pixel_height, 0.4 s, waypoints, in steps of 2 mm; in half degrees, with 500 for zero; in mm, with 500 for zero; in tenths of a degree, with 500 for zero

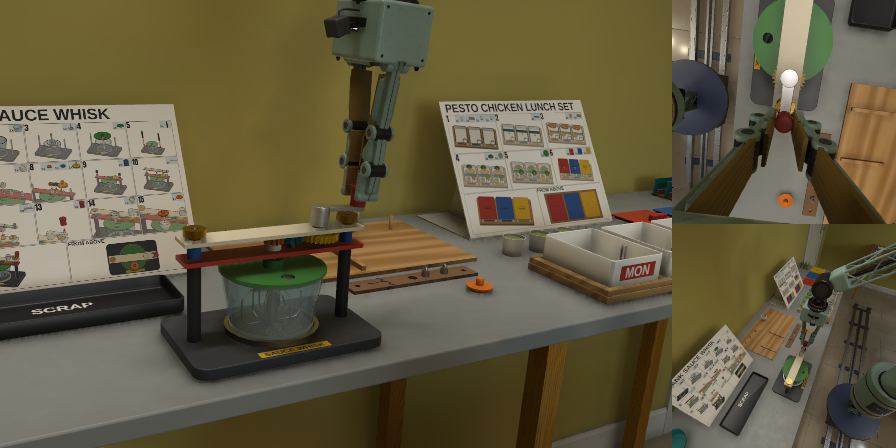R 47 227 1004, -7 100 -4, -48 0 88, 24. Base. Camera 1303, 2 28 96, 100 -6 0

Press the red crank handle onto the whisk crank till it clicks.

R359181537500500500515 B500500500
